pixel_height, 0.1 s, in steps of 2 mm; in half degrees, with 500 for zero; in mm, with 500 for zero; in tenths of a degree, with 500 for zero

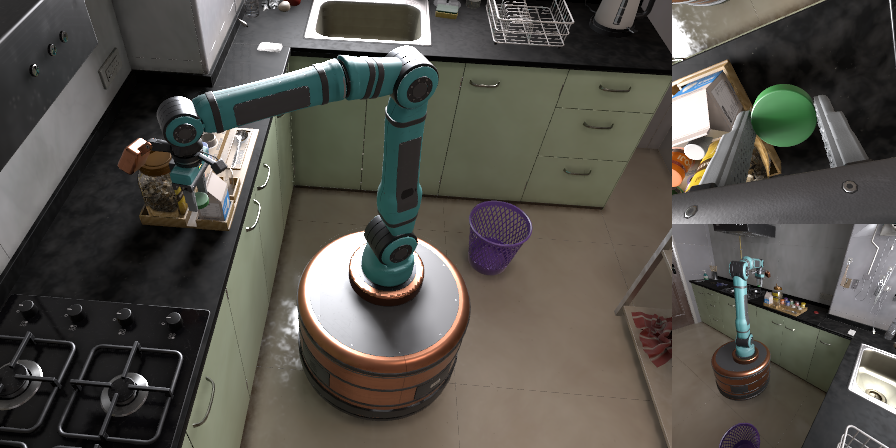R -317 922 938, 0 100 -1, -22 -1 -98, 49. Base. Camera 1953, 1 73 68, 100 -2 0

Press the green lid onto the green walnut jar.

R198169533500500500488 B500500500
